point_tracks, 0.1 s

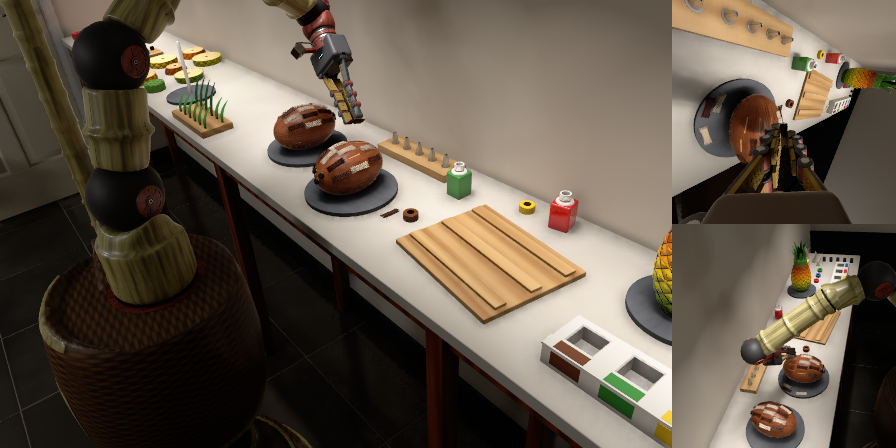R 39 -245 1239, 34 91 -23, 47 -38 -80, 11. Base. Camera 1510, -11 -83 -55
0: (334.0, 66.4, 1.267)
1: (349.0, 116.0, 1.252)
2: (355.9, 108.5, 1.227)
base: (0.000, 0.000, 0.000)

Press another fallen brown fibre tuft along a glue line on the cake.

0: (331.2, 75.0, 1.314)
1: (343.8, 121.8, 1.289)
2: (348.5, 114.9, 1.265)
